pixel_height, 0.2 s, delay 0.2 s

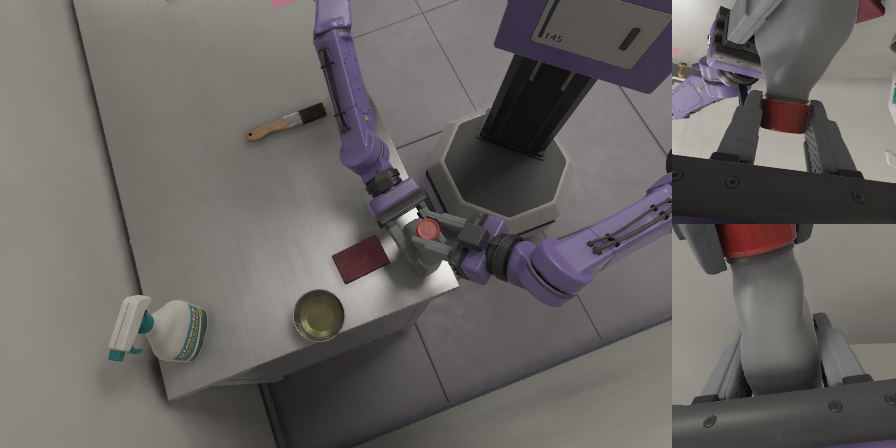R 95 844 223, 51 16 -84, -85 1 -52, 51. L 91 758 228, -74 50 45, -52 0 -85, 38. Camera 927, -8 95 31, 100 8 0

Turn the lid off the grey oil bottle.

R425247081501500501490 L427230169500447500491
